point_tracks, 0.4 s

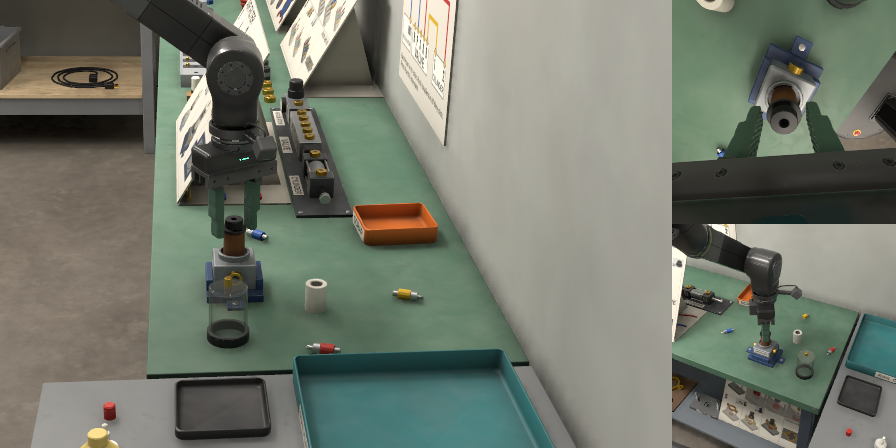R -143 0 1576, -4 91 41, -80 21 -56, 43. Base. Camera 752, 4 -91 -41
0: (233.7, 143.1, 1.526)
1: (252.1, 218.6, 1.593)
2: (213.9, 228.2, 1.558)
base: (0.000, 0.000, 0.000)

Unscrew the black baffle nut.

0: (233.6, 142.6, 1.527)
1: (254.4, 226.0, 1.569)
2: (211.9, 219.6, 1.583)
